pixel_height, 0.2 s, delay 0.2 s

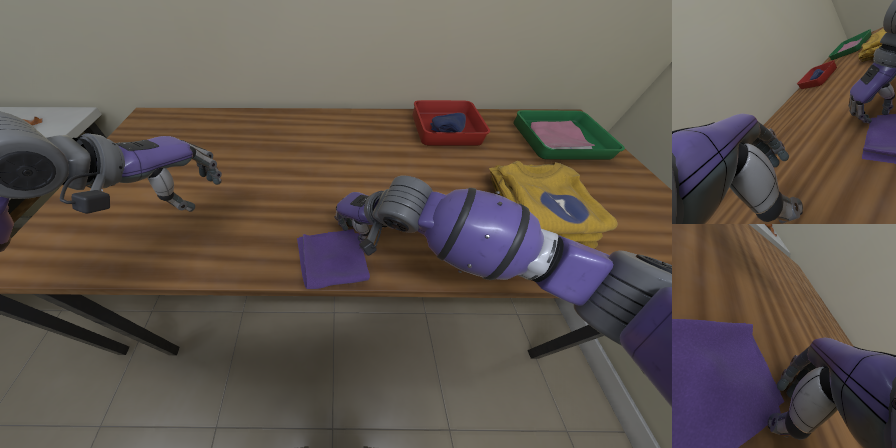R 42 489 367, 9 99 13, -68 -4 73, 30, tips 15 24 125, 21 69 125, 4 69 125, -12 70 122. L -240 328 334, 12 97 19, -49 23 -84, 49, tips 15 -15 124, 21 -79 125, 3 -80 126, -13 -80 122. Base. Head 0 52. Camera 506, 0 78 62, 100 0 0

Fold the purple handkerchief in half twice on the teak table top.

R353231013500500500470t504536486i499480494m501489497r500493500 L200190178500500500501t500500500i500500500m500500500 B500500500 E500500
